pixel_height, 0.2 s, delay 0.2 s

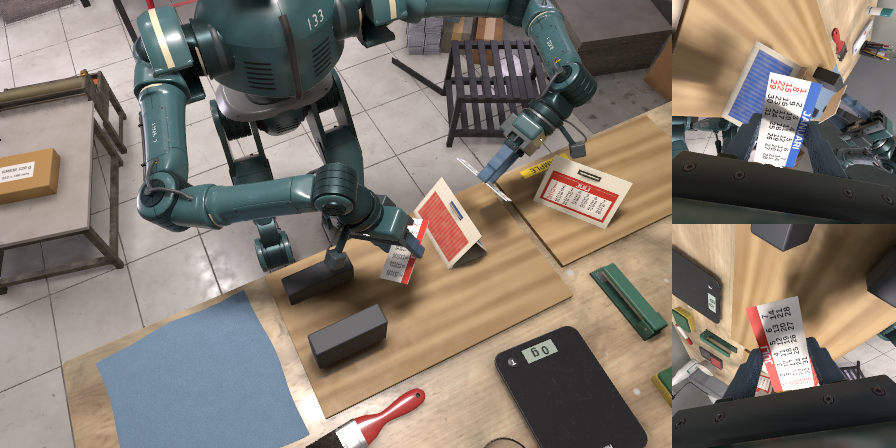R 80 762 412, 51 86 0, -77 46 43, 56. L 252 759 559, -63 62 -46, -41 -78 -47, 55. Base. Camera 908, -4 85 52, 100 5 0

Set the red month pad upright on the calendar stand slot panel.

R410235133494473480499 L486185122489512503498 B500500500
